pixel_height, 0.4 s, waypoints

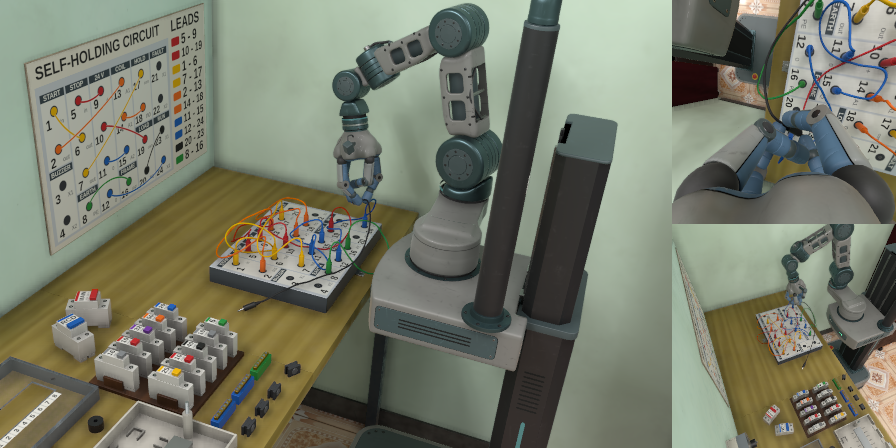R 108 759 1562, 15 96 -24, -52 28 81, 0, tips 0 28 121, 10 0 156, 0 44 157, -10 0 156. Base. Camera 870, 3 47 88, 100 -6 0

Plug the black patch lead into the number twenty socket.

R364210084465500478500t500500500i484500491m500500500r516500490 B500500500
